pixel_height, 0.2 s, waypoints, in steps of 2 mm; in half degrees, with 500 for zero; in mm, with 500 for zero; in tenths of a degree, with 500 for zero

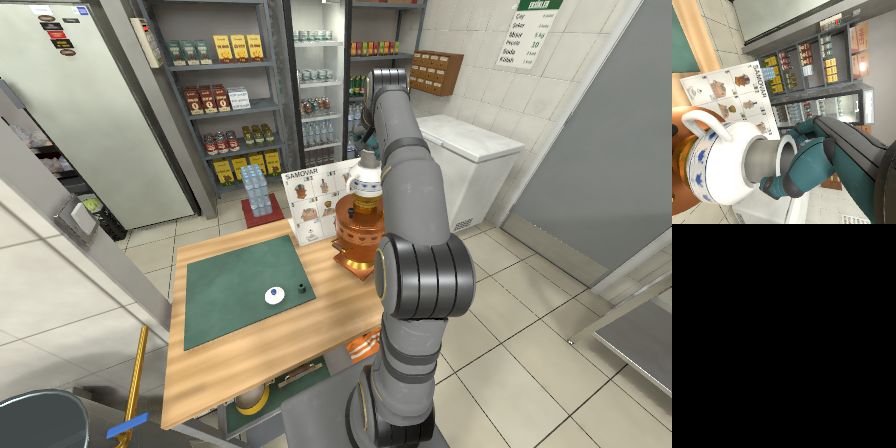R 92 253 576, 39 88 27, -53 -3 85, 48, tips 13 10 104, 18 71 105, 4 72 105. Base. Camera 1559, 0 66 75, 100 0 0

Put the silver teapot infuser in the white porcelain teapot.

R370156647500500500485t501515498i500488499m500494499 B500500500
